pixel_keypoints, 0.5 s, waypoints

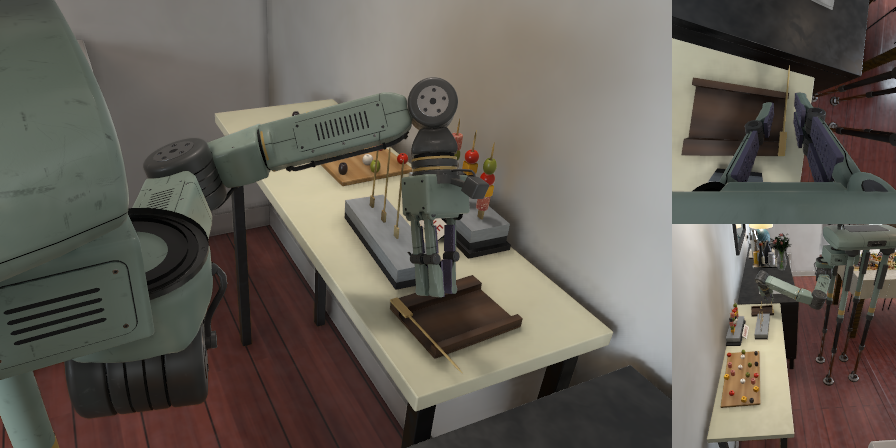R 144 80 836, 4 100 -1, -80 3 -60, 26. Base. Camera 598, 4 -85 -53

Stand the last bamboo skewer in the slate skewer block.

R605468501614595499590595501 B500500500
